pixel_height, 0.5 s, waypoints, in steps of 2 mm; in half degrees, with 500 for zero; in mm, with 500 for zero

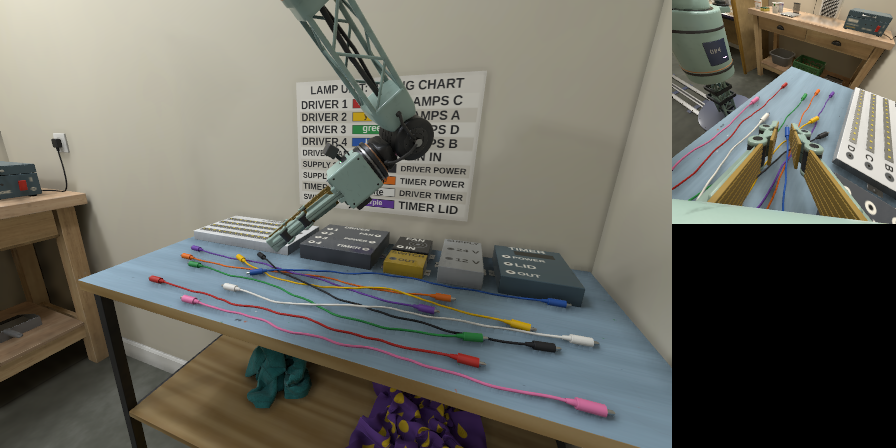R -120 220 631, -77 64 -5, -6 1 100, 23. Camera 1155, 0 29 96, 100 0 0

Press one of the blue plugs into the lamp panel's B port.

R295251447501490505500
